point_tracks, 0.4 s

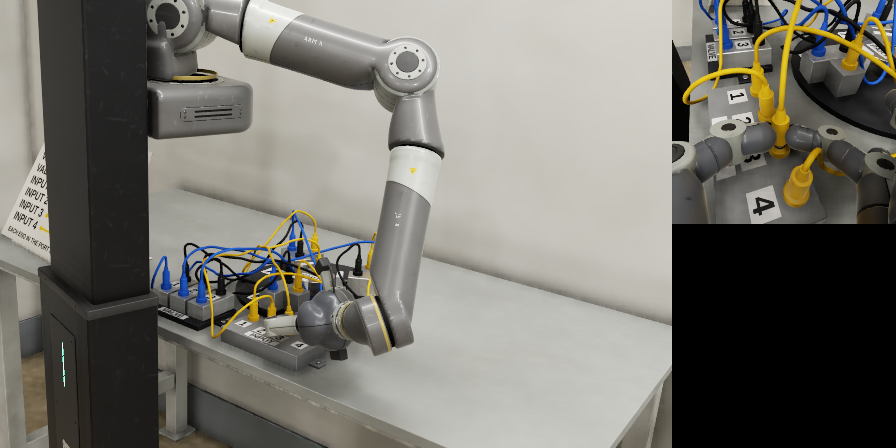R -78 168 1403, -54 9 84, 83 -13 55, 6, tips 0 -19 159, 30 94 176, 0 11 162, -30 94 176. Base. Camera 636, 6 -95 -30
0: (327.1, 318.9, 1.303)
1: (284.6, 319.2, 1.396)
2: (297.4, 316.4, 1.410)
3: (0.000, -0.019, 0.159)
4: (0.030, 0.094, 0.176)
5: (0.000, 0.011, 0.162)
6: (-0.030, 0.094, 0.176)
base: (0.000, 0.000, 0.000)

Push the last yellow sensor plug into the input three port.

0: (326.0, 321.1, 1.307)
1: (285.4, 321.2, 1.402)
2: (295.1, 319.0, 1.413)
3: (0.000, 0.001, 0.147)
4: (0.030, 0.095, 0.177)
5: (0.000, -0.019, 0.140)
